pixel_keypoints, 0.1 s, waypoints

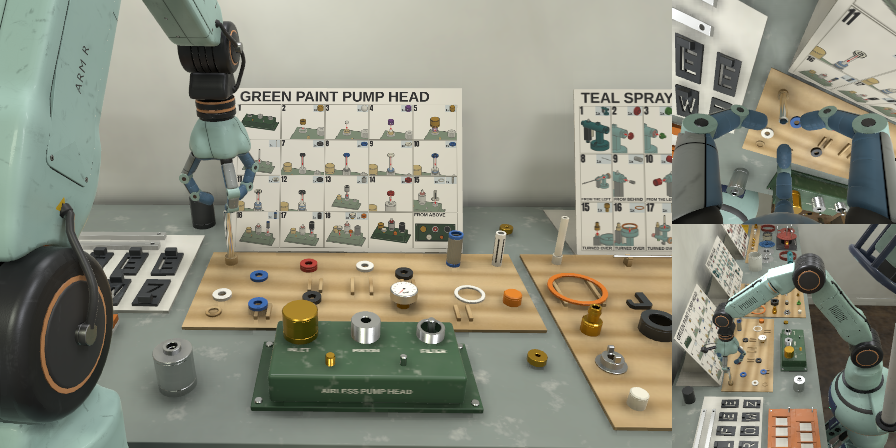R -181 -33 927, 1 89 46, 99 5 -11, 41, tips 0 -28 133, 24 14 133, -25 14 133. Base. Camera 501, 0 -89 -45

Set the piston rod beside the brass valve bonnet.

R384375507377477506406478507t500507500i495497500m505497500 B500500500
